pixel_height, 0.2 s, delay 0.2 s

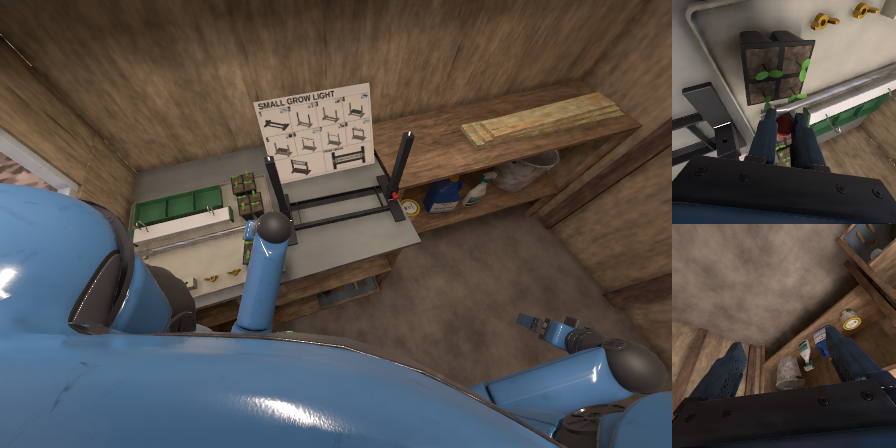R 517 672 99, 19 91 38, -90 0 44, 94. L -236 672 359, -44 83 35, -89 -46 -4, 20. Base. Camera 792, 0 86 51, 100 0 0

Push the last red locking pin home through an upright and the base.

R544328120 L270232108529493492480 B500500500
